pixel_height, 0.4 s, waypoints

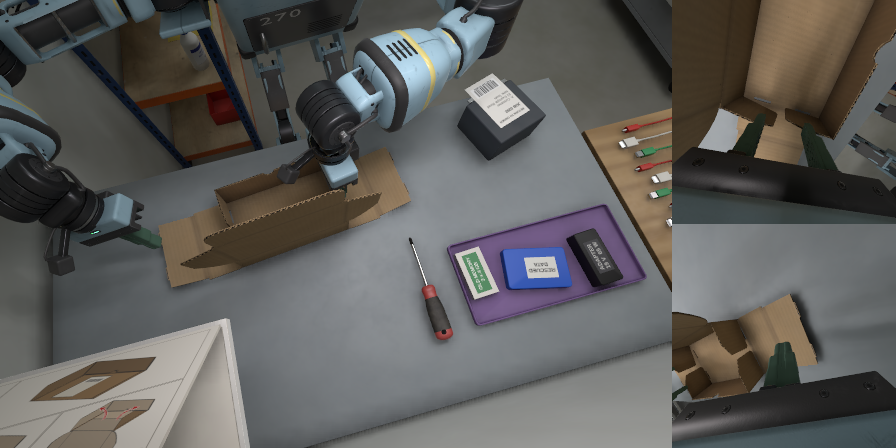R -360 612 179, 33 94 -9, -94 32 -15, 0. L -29 626 300, -1 100 -1, -42 0 91, 51. Base. Camera 703, -4 95 32, 100 4 0

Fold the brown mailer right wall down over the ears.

R145265054498479496500 L333183070501500500501 B500500500
